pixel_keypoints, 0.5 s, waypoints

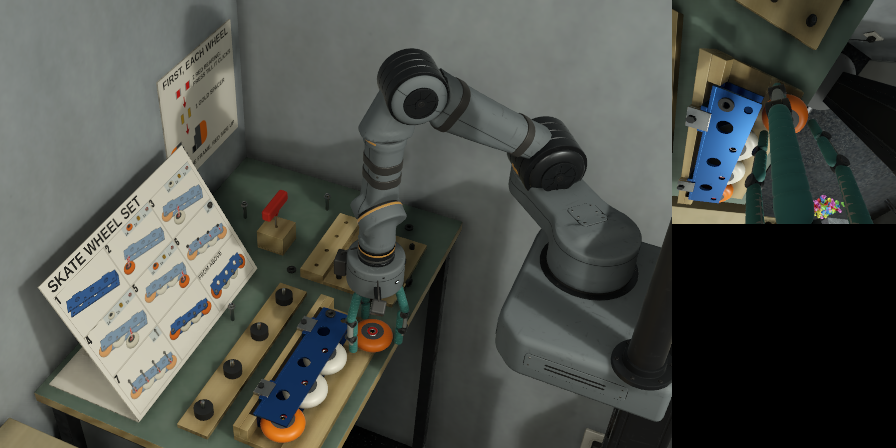R 67 199 1700, -1 75 66, 72 -46 52, 83. Base. Camera 1304, 1 -75 -66

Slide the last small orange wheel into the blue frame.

R551585487532668492563639482
